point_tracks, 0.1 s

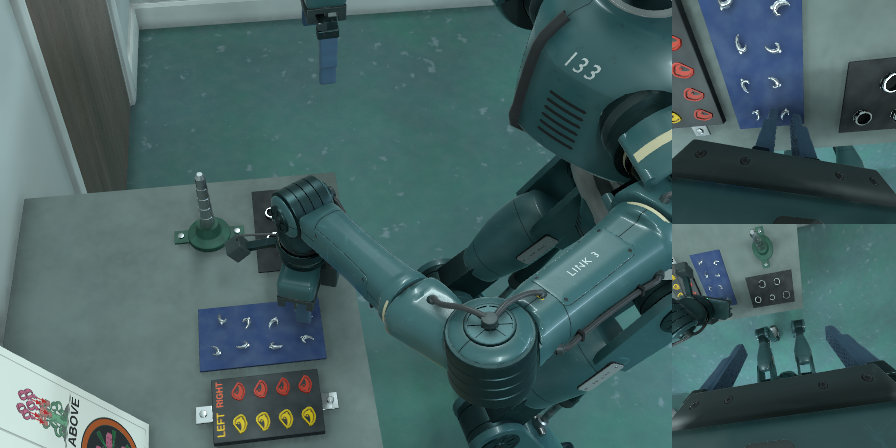R -22 -229 1061, -1 64 77, -20 -75 63, 110. L -41 113 1147, -1 64 77, 20 -75 63, 19. Base. Camera 978, 1 -64 -77
0: (316.9, -40.3, 0.970)
1: (327.3, 75.9, 1.020)
2: (308.3, 12.9, 1.102)
10: (303.2, 251.7, 1.055)
11: (307.9, 293.9, 1.159)
12: (301.8, 316.9, 1.135)
base: (0.000, 0.000, 0.000)

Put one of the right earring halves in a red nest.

10: (303.4, 255.3, 1.062)
11: (308.0, 297.0, 1.166)
12: (302.1, 319.9, 1.141)
